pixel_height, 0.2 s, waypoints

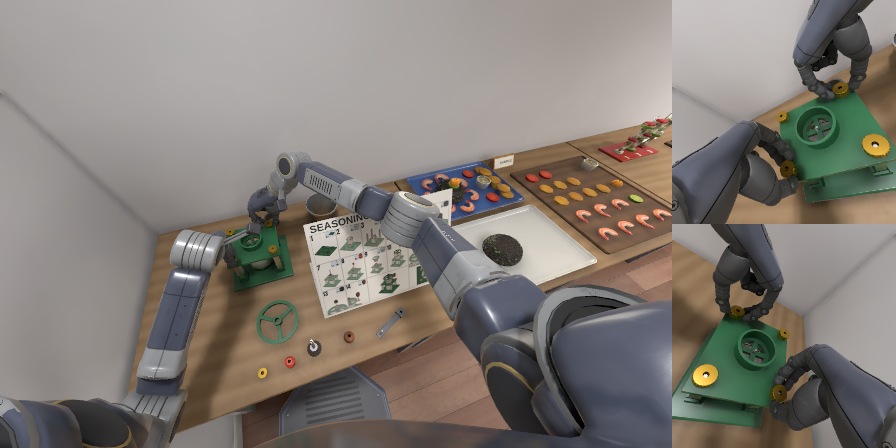R -215 553 440, 0 100 0, -100 0 -1, 20, tips 15 27 125, 24 62 126, 6 62 126, -10 41 66, -21 39 60. L -293 553 310, 0 100 -1, 55 -1 -84, 20, tips 15 -28 125, 24 -63 125, 6 -63 125, -10 -41 66, -21 -39 60. Base. Camera 691, 0 79 62, 100 0 0

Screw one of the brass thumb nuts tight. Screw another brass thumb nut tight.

R267221137500505500496t500502499i499497499m500496500l500500500 L230258137500504500498t500500499i500504500m500500499r500500500l500500500 B500500500
